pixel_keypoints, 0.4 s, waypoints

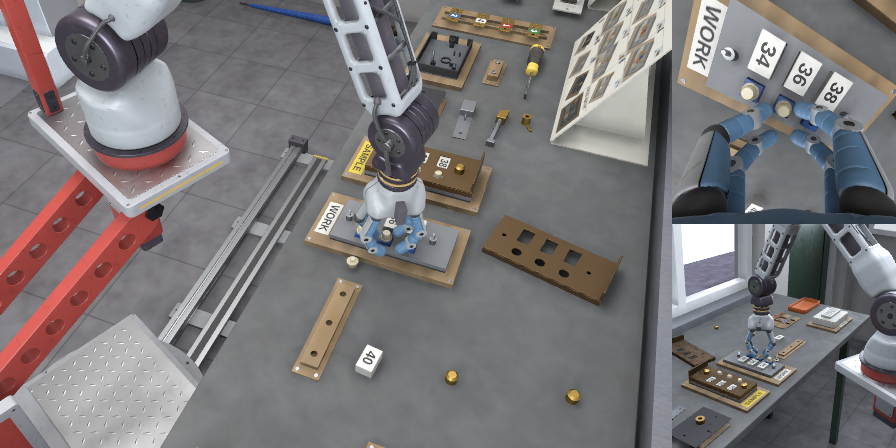R 88 26 1058, -2 63 78, 99 -10 10, 23, tips 18 -20 146, 18 19 147, -18 15 146, -18 -16 146. Base. Camera 830, 1 -69 -72

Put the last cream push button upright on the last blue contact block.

R549431477532510477555509474t500501500i500501500m500504501r500496501 B500500500
